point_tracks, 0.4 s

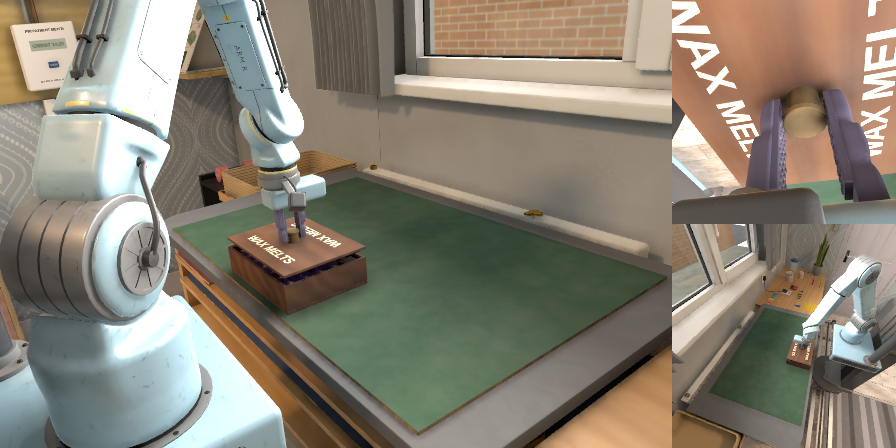R -85 17 905, 8 93 36, 82 -27 50, 23. Base. Camera 431, -8 -93 -37
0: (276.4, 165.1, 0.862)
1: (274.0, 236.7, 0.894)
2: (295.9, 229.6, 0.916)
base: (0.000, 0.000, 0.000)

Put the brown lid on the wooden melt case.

0: (276.0, 167.7, 0.863)
1: (275.1, 238.5, 0.897)
2: (293.9, 232.4, 0.916)
